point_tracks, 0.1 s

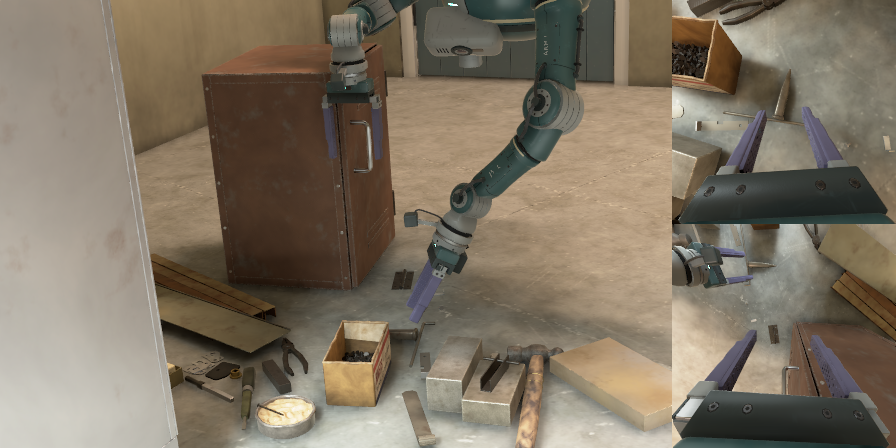R 37 -136 1904, 8 94 33, -93 -4 35, 80. L 144 155 1848, -41 86 30, -2 -34 94, 52. Camera 841, -8 -94 -34
0: (349.5, 88.6, 1.864)
1: (379.6, 151.4, 1.886)
2: (329.9, 150.6, 1.921)
10: (442.6, 251.8, 1.811)
11: (411.8, 299.2, 1.882)
12: (415.4, 315.7, 1.814)

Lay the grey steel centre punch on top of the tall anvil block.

0: (349.7, 88.6, 1.865)
1: (379.9, 151.4, 1.887)
2: (330.1, 150.6, 1.922)
10: (442.3, 251.7, 1.807)
11: (411.6, 300.8, 1.871)
12: (415.3, 314.9, 1.813)
